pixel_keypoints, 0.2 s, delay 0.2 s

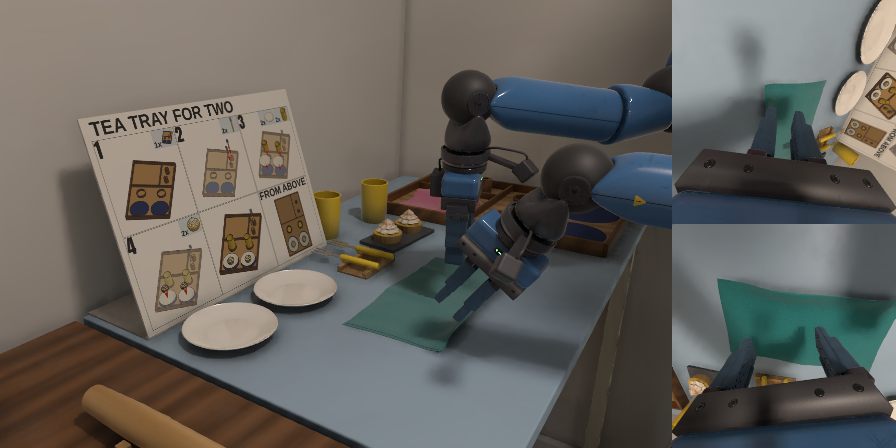R 189 29 896, 3 90 43, -32 41 -85, 78. L 155 100 758, -47 67 58, -67 -70 25, 22. Base. Camera 411, 0 -94 -33

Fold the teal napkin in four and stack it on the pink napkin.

R607413499616514483587543490 L677524500 B500500500
